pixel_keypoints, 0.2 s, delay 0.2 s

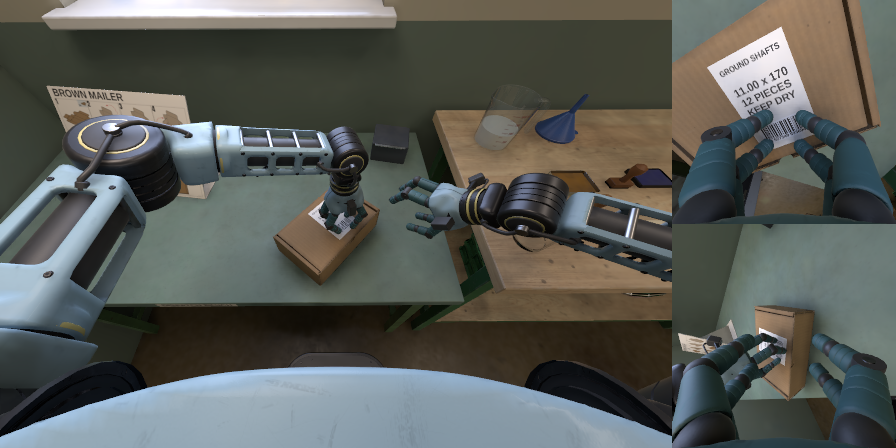R 157 -34 521, -50 -4 86, 57 74 37, 59, tips 19 -38 131, 19 38 131, -19 37 131, -19 -38 131. L 17 -6 613, 0 54 84, 92 -33 21, 22, tips 19 19 131, 19 -19 131, -19 -19 131, -19 19 131. Base. Head 0 57. Camera 607, 0 -54 -84

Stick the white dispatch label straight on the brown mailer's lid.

R623473500561452498580497503t500499500i500500500m500501500r500500500 L507445485514488489496497486t500500500i500499500m500501500r500500500 B500500500 E500500
